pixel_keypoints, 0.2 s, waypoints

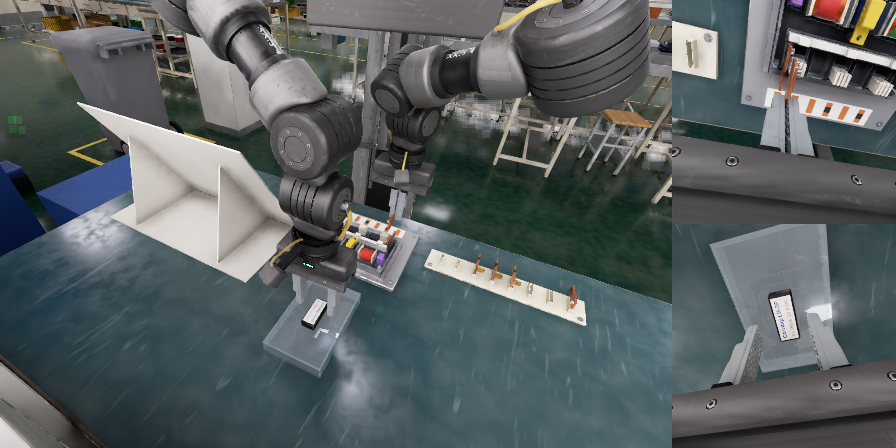R -32 127 540, -4 78 62, -90 -29 31, 46. L 129 -25 701, -3 78 62, -88 -31 35, 2. Base. Camera 502, 3 -78 -62

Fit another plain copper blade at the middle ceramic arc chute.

R480533500 L547407528537478524543481527 B500500500
